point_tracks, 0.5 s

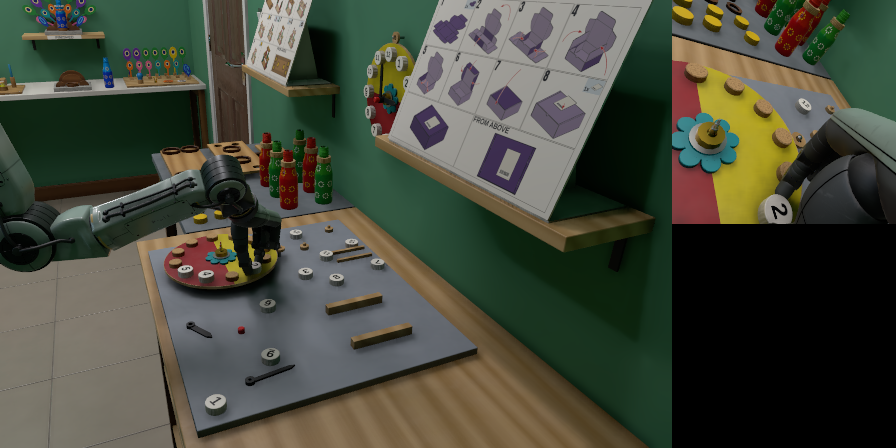R -175 82 1139, -2 91 41, 36 -38 85, 15, tips 19 32 149, 21 77 150, 8 55 76, -14 51 68. Base. Camera 610, 2 -91 -42
0: (250.5, 209.7, 1.089)
1: (249.0, 265.0, 1.124)
2: (256.9, 257.9, 1.153)
3: (0.019, 0.032, 0.149)
4: (0.021, 0.077, 0.150)
5: (0.008, 0.055, 0.076)
6: (-0.014, 0.051, 0.068)
base: (0.000, 0.000, 0.000)

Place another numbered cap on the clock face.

0: (250.3, 209.8, 1.089)
1: (248.5, 265.6, 1.122)
2: (257.3, 257.6, 1.155)
3: (0.020, 0.029, 0.149)
4: (0.021, 0.079, 0.151)
5: (0.008, 0.054, 0.076)
